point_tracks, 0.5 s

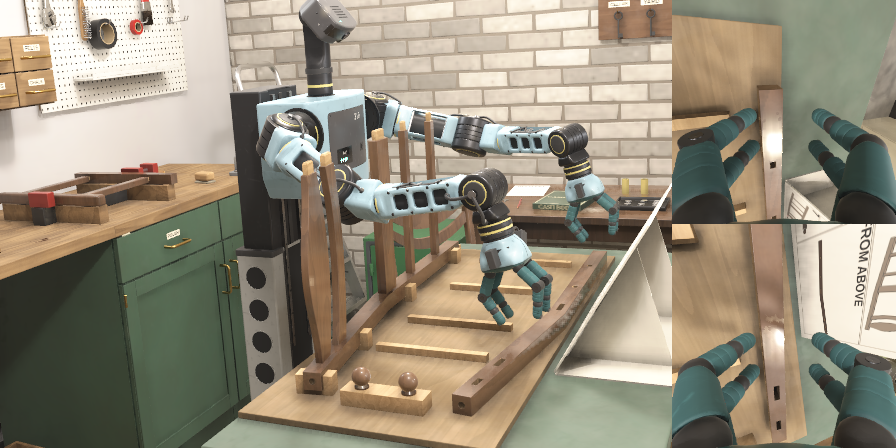R 321 150 1518, 31 95 6, 77 -22 -60, 54, tips 19 -35 131, 19 35 131, -19 35 131, -19 -34 131. L 600 17 2021, 33 94 8, 84 -26 -48, 53, tips 19 35 131, 19 -35 131, -19 -34 131, -19 35 131. Base. Camera 599, -7 -97 -22
0: (500.0, 244.0, 1.510)
1: (502.2, 313.1, 1.540)
2: (540.5, 306.5, 1.496)
3: (0.019, -0.035, 0.131)
4: (0.019, 0.035, 0.131)
5: (-0.019, 0.035, 0.131)
6: (-0.019, -0.034, 0.131)
10: (580.5, 181.0, 2.012)
11: (612.3, 226.3, 2.004)
12: (581.0, 234.3, 2.039)
13: (0.019, 0.035, 0.131)
14: (0.019, -0.035, 0.131)
15: (-0.019, -0.034, 0.131)
16: (-0.019, 0.035, 0.131)
base: (0.000, 0.000, 0.000)

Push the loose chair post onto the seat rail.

0: (501.3, 244.6, 1.511)
1: (503.7, 314.0, 1.538)
2: (542.1, 306.9, 1.495)
3: (0.018, -0.035, 0.131)
4: (0.019, 0.034, 0.131)
6: (-0.019, -0.035, 0.130)
10: (580.4, 181.0, 2.013)
11: (612.4, 226.3, 2.005)
12: (581.2, 234.3, 2.040)
15: (-0.019, -0.035, 0.131)
